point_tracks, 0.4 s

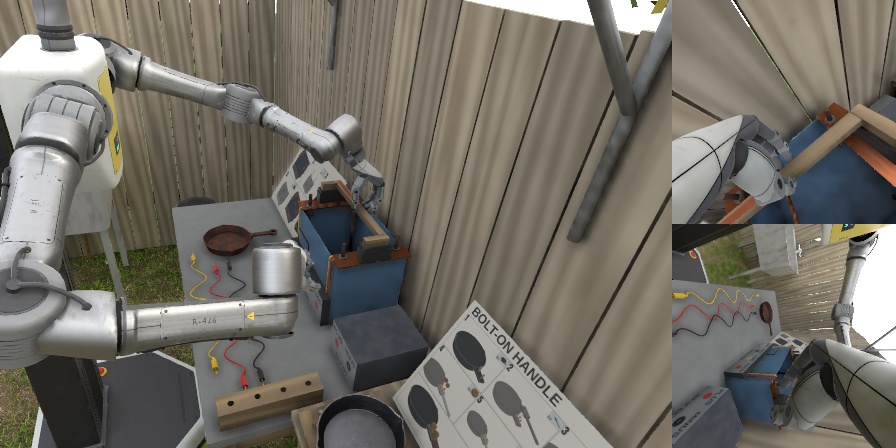R -54 115 911, 52 44 73, -53 -51 68, 15, tips 15 29 134, 16 72 135, 7 47 80, -11 43 71. L 76 -51 1277, -25 85 47, -93 -7 -37, 21, tips 16 -35 134, 26 -72 135, 6 -71 134, -12 -69 133. Base. Camera 918, 9 -85 -52
0: (272.7, 256.6, 0.823)
1: (312.9, 284.0, 0.899)
2: (304.8, 274.0, 0.923)
3: (0.015, 0.029, 0.134)
4: (0.016, 0.072, 0.135)
5: (0.007, 0.047, 0.080)
6: (-0.011, 0.043, 0.071)
10: (373.3, 168.0, 1.220)
11: (355.0, 205.0, 1.270)
12: (367.7, 206.1, 1.284)
13: (0.016, -0.035, 0.134)
14: (0.026, -0.072, 0.135)
15: (0.006, -0.071, 0.134)
16: (-0.012, -0.069, 0.133)
base: (0.000, 0.000, 0.000)

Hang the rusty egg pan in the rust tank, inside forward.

0: (272.6, 256.5, 0.823)
1: (312.8, 284.0, 0.899)
2: (304.7, 274.0, 0.922)
3: (0.015, 0.028, 0.135)
10: (365.2, 146.7, 1.211)
11: (342.8, 184.3, 1.256)
12: (364.0, 186.6, 1.280)
13: (0.014, -0.020, 0.134)
14: (0.025, -0.084, 0.136)
15: (0.006, -0.083, 0.135)
16: (-0.012, -0.083, 0.131)
